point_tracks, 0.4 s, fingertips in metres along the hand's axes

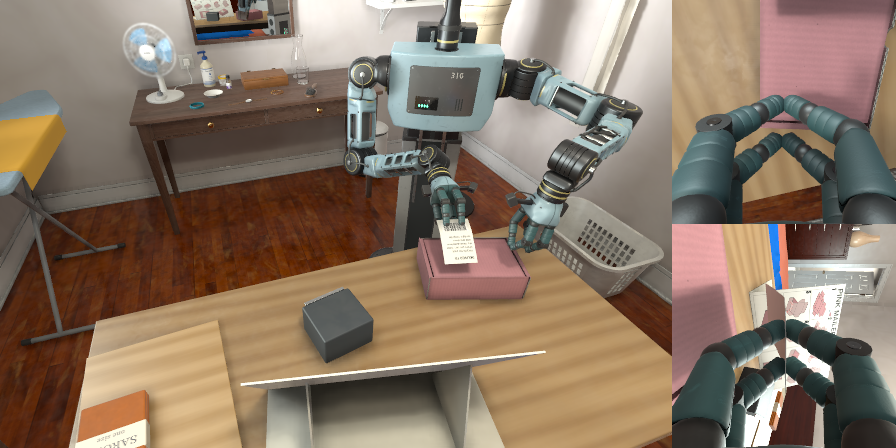R 281 -3 947, 5 78 -63, 0 -63 -78, 0, tips 19 -4 129, 19 6 130, -19 6 130, -19 -4 129. L 428 47 915, -19 79 58, -3 -60 80, 0, tips 19 6 130, 19 -7 130, -19 -8 130, -19 5 130. Base. Camera 1520, -2 -80 -60
0: (441.0, 185.9, 1.022)
1: (451.1, 224.4, 0.955)
2: (453.0, 219.2, 0.940)
3 thumb: (0.019, -0.004, 0.129)
4 index: (0.019, 0.006, 0.130)
5 middle: (-0.019, 0.006, 0.130)
6 ring: (-0.019, -0.004, 0.129)
10: (545.8, 200.9, 0.844)
11: (517.9, 240.7, 0.923)
12: (521.4, 246.2, 0.907)
13 thumb: (0.019, 0.006, 0.130)
14 index: (0.019, -0.007, 0.130)
15 middle: (-0.019, -0.008, 0.130)
16 ring: (-0.019, 0.005, 0.130)
base: (0.000, 0.000, 0.000)

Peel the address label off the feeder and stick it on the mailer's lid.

0: (459.2, 193.3, 1.056)
1: (467.6, 230.8, 0.987)
2: (469.5, 225.8, 0.972)
3 thumb: (0.019, 0.012, 0.120)
4 index: (0.019, -0.022, 0.111)
5 middle: (-0.019, -0.024, 0.109)
6 ring: (-0.019, 0.022, 0.111)
10: (545.8, 201.0, 0.844)
11: (518.0, 240.8, 0.923)
12: (521.5, 246.3, 0.907)
13 thumb: (0.019, 0.005, 0.130)
14 index: (0.019, -0.003, 0.129)
15 middle: (-0.019, -0.005, 0.129)
16 ring: (-0.019, 0.001, 0.129)
